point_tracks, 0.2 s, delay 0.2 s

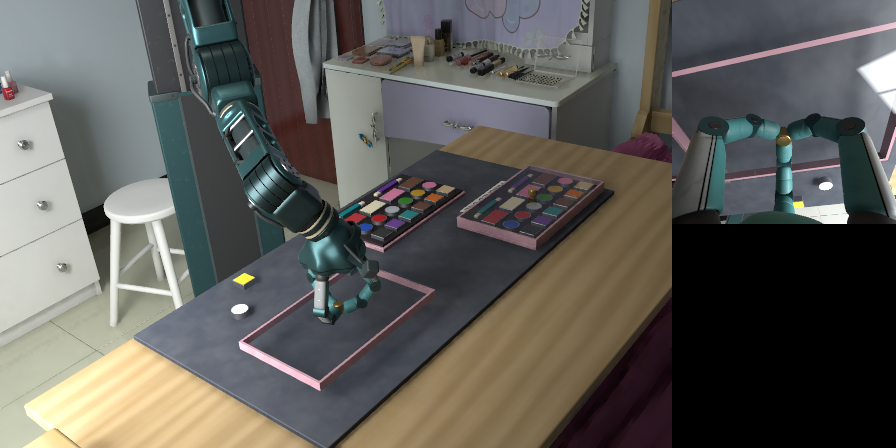R 4 138 1181, 10 88 47, -99 14 -7, 10, tips 0 -14 136, 12 7 136, -11 6 136. Base. Camera 730, -10 -88 -47
0: (330.2, 245.4, 1.124)
1: (347.6, 311.2, 1.182)
2: (328.1, 314.2, 1.180)
3: (0.000, -0.014, 0.136)
4: (0.012, 0.007, 0.136)
5: (-0.011, 0.006, 0.136)
base: (0.000, 0.000, 0.000)

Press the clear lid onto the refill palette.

0: (330.2, 243.6, 1.123)
1: (344.3, 310.0, 1.181)
2: (331.5, 312.0, 1.179)
3: (0.000, -0.008, 0.132)
4: (0.002, 0.001, 0.129)
5: (-0.002, 0.001, 0.129)
